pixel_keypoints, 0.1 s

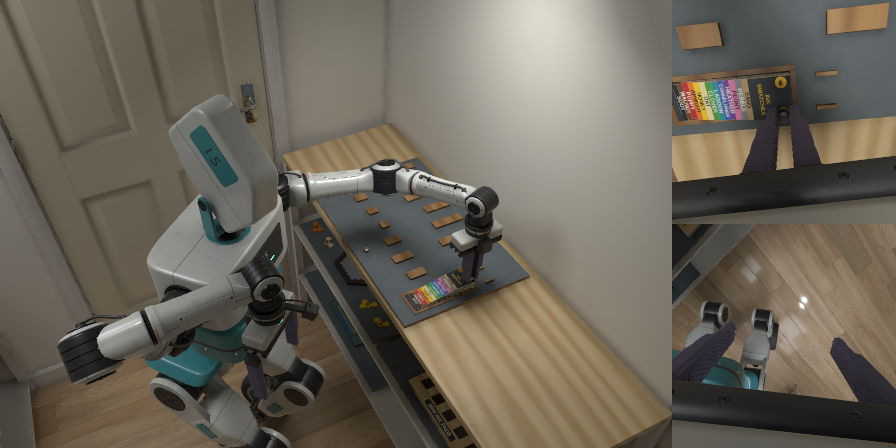R -119 286 1259, 4 73 68, -39 63 -67, 128. L 360 136 1668, 4 73 68, 89 -34 32, 15. Base. Camera 1308, -3 -73 -68

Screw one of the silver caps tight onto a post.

R435654500 L637529502637573501628579502 B500500500
